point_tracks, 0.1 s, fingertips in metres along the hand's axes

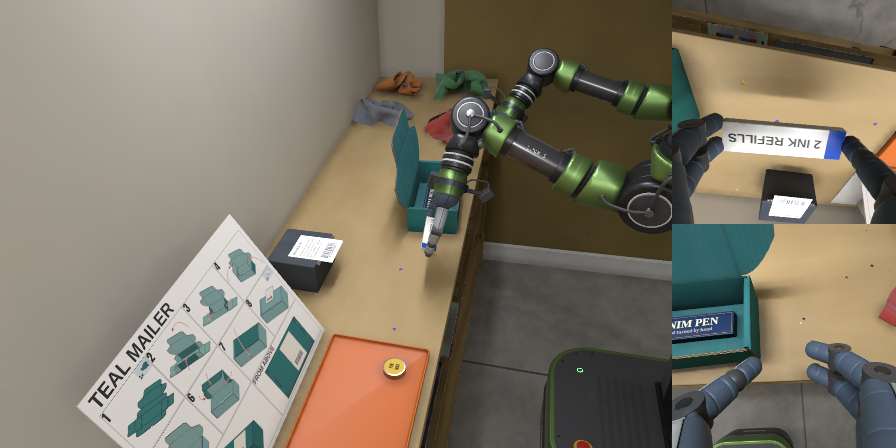R 368 -214 1469, -53 56 63, 26 -60 75, 39, tips 0 -29 145, 12 27 146, -12 28 147. L 199 14 1157, -18 77 62, -23 58 -78, 105, tips 0 61 145, 12 -61 146, -12 -61 146. Base. Camera 1674, -10 -81 -58
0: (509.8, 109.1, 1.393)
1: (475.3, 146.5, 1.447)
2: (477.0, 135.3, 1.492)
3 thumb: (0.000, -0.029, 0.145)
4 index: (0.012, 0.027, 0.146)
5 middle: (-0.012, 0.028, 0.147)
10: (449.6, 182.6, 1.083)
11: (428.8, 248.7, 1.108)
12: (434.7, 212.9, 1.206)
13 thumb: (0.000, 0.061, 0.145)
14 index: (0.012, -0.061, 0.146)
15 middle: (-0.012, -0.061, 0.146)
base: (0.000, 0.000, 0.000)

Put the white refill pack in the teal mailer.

0: (509.8, 109.1, 1.393)
1: (475.4, 146.5, 1.447)
2: (477.1, 135.3, 1.491)
4 index: (0.012, 0.028, 0.146)
5 middle: (-0.012, 0.028, 0.146)
10: (452.9, 167.5, 1.135)
11: (431.6, 228.3, 1.166)
12: (436.4, 199.2, 1.252)
13 thumb: (0.000, 0.052, 0.147)
14 index: (0.012, -0.053, 0.148)
15 middle: (-0.012, -0.054, 0.148)
